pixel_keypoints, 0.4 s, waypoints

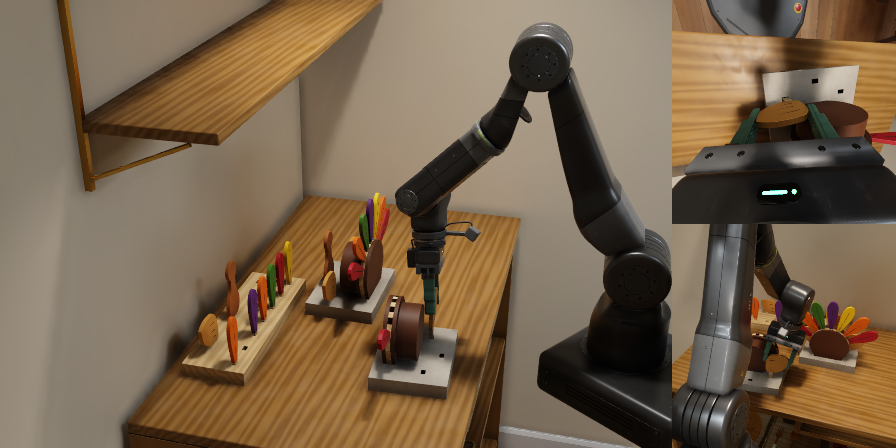R 194 160 1829, 5 98 18, -20 18 -96, 66. Base. Camera 1046, -2 -90 -44

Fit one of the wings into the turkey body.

R592537503596616500592631506 B500500500
